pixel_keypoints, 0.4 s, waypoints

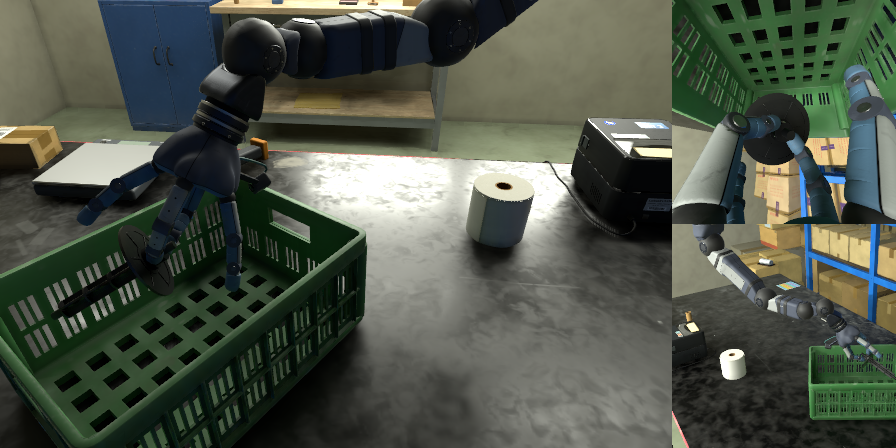R -205 30 535, -45 89 9, 8 15 -99, 17, tips 0 -17 146, 91 0 145, -1 16 146, -90 0 145. Base. Camera 523, -1 -83 -56

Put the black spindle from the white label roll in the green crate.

R380488582343608566337616596t500512493i501500500m500481490r499500500
